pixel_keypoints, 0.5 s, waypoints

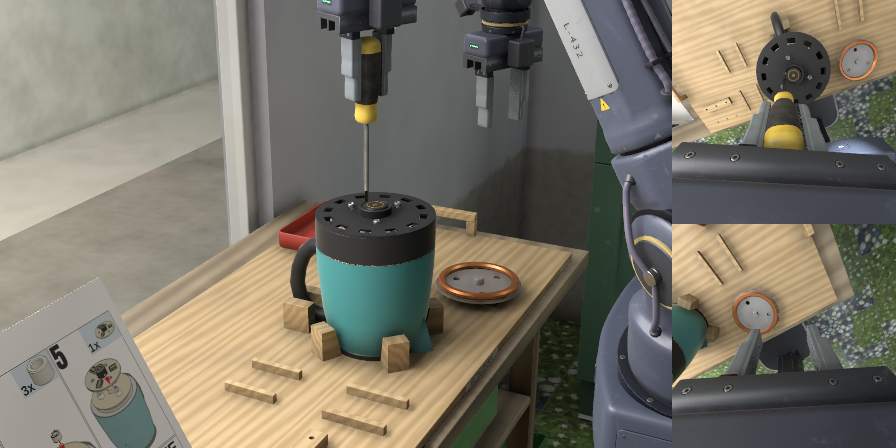R 236 -157 1436, 2 93 38, 81 -24 54, 50. L 36 -162 1183, 0 92 39, 81 -23 54, 29. Base. Camera 652, -2 -93 -38

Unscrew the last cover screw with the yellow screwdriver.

R666211500 L535147487544301473529299502 B500500500
